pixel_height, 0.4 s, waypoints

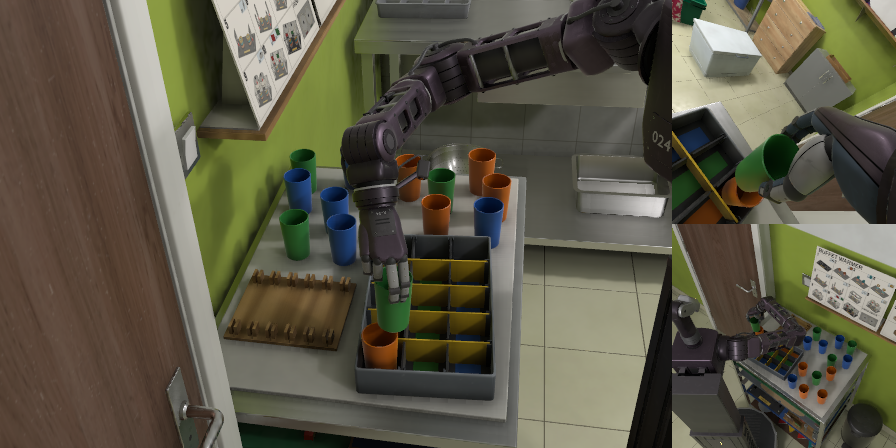R 32 728 867, -1 100 1, 13 1 -99, 47, tips 13 7 104, 20 66 105, 5 67 105, -8 34 48, -18 34 43. Base. Camera 934, -4 58 81, 100 7 0

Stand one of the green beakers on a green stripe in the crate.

R424290194499502499485t501516498i499491499m500492498r499501499l500501499 B500500500
